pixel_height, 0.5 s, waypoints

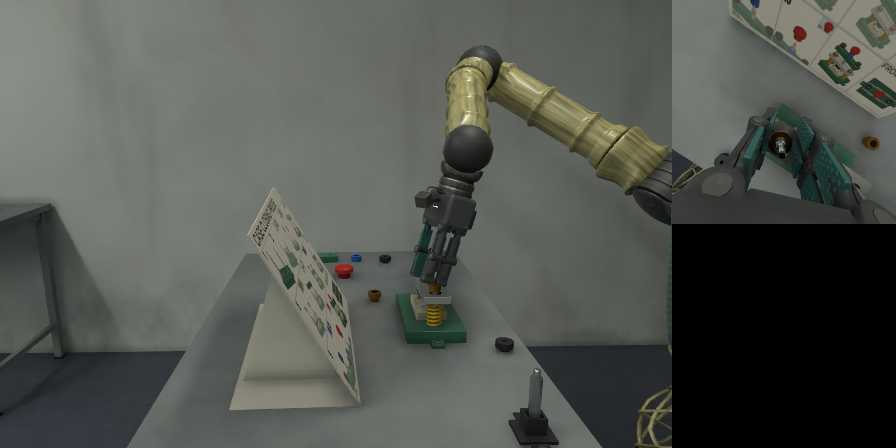R 167 308 936, -29 95 -10, -32 0 95, 29. Camera 439, 0 22 97, 100 2 0

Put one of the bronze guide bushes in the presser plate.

R429280112500500500482
